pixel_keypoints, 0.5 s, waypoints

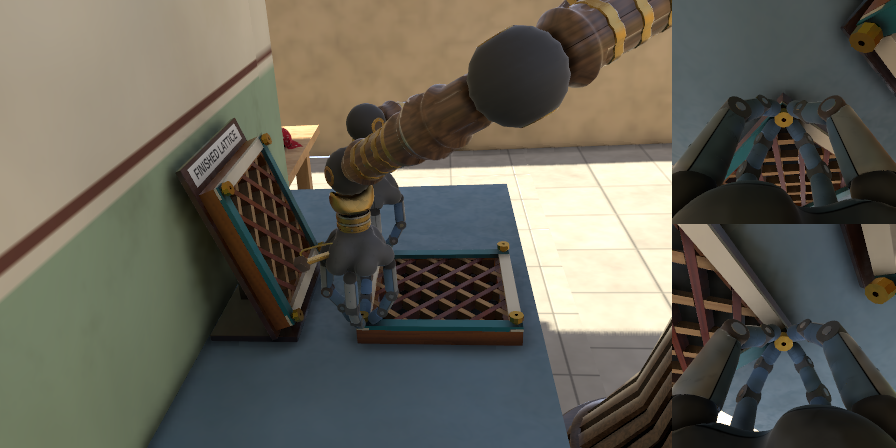R 89 48 1437, 10 91 41, -4 -41 91, 19, tips 0 -20 179, 19 0 179, 1 19 179, -20 0 179. L 48 167 1190, 9 91 42, -96 -2 26, 20, tips 0 19 179, 20 0 179, 0 -20 179, -20 -1 178. Base. Camera 713, -9 -90 -42

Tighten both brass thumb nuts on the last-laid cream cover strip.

R534456499536533505541527494t500510495i486500492m499484492r515500493 L520546499519628502529634497t500491495i485502492m502514493r514499492 B500500500
